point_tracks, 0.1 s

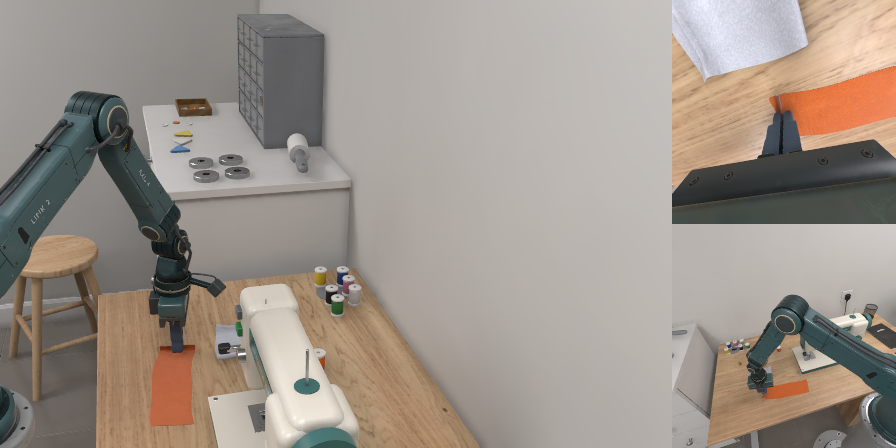R -308 234 1377, -3 92 40, 12 40 -91, 2. Camera 784, 3 -92 -40
0: (172.6, 289.3, 1.329)
1: (177.0, 340.5, 1.387)
2: (176.1, 346.8, 1.367)

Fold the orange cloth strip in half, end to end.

0: (172.4, 290.9, 1.330)
1: (176.9, 341.8, 1.388)
2: (175.8, 348.7, 1.366)
